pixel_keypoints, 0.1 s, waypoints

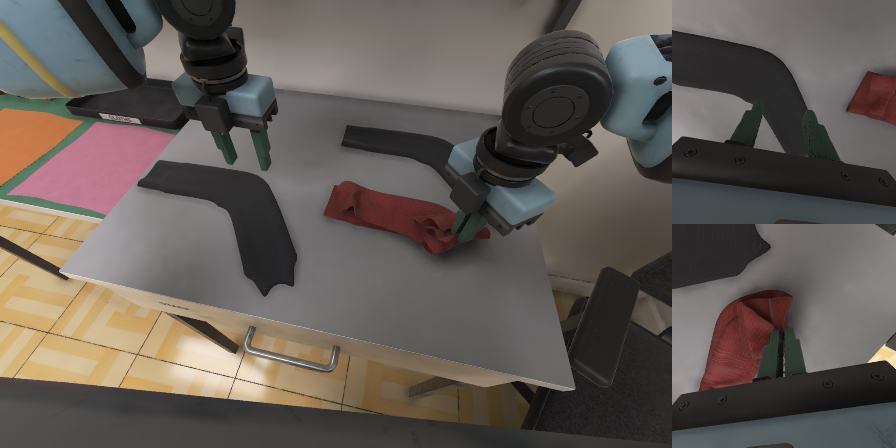R 186 10 402, 2 59 81, 40 73 -55, 5. L -137 -102 428, -1 58 81, 97 20 -14, 47. Base. Head 5 55. Camera 505, 0 -57 -82

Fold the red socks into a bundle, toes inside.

R642364519613472489624484492 L387285500 E499500
